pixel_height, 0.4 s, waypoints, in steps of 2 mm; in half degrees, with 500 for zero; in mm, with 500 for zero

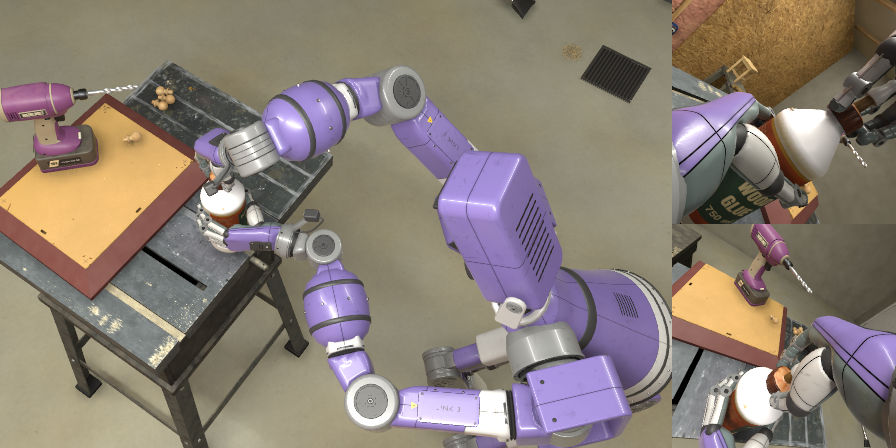R -178 1218 780, 1 100 0, -64 1 77, 29, tips 13 25 124, 22 69 126, 3 69 126, -12 63 122. L -186 1307 788, -57 1 82, 82 0 57, 68, tips 14 -1 125, 21 -84 125, 4 -84 126, -13 -86 122. Camera 2325, 2 87 49, 100 -2 0

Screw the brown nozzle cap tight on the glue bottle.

R218177554500480500507t500495500i500505500m500505500r500506500 L220199510500508500485t502460498i499528496m501515497r500509499
